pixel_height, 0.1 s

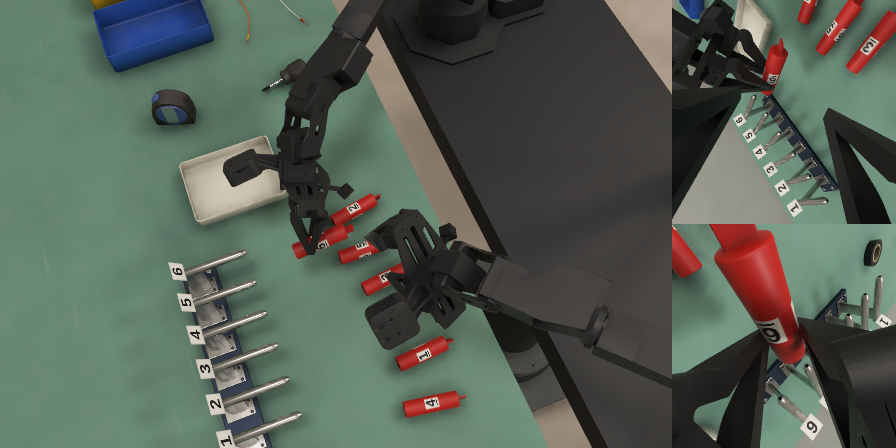R -74 855 349, -4 76 -65, 14 -64 -76, 23. L 29 778 296, -57 71 42, 43 69 -59, 64. Camera 976, -4 91 41, 100 4 0

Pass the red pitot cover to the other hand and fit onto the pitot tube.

R299238111511499514490 L397268219493499498500
